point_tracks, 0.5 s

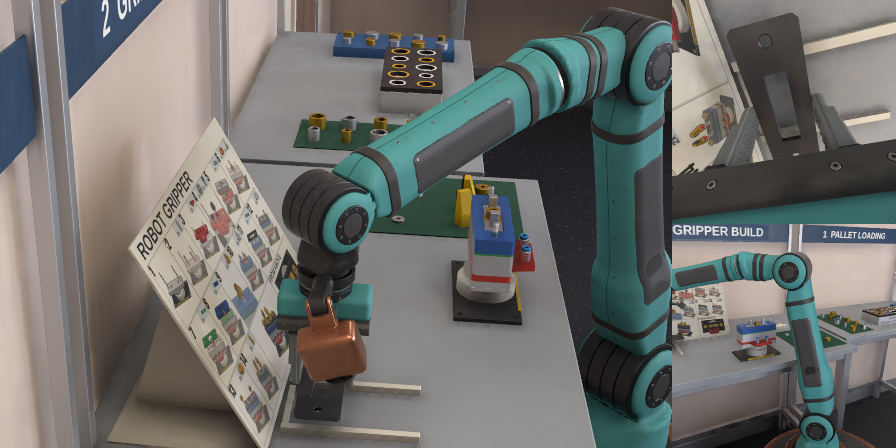R -16 187 1339, -3 90 44, 100 6 -6, 55. Camera 798, 3 -90 -43
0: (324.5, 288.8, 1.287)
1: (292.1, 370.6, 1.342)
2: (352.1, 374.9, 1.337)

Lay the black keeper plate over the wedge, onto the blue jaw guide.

0: (374.7, 195.0, 1.315)
1: (344.7, 279.2, 1.369)
2: (395.9, 282.6, 1.365)
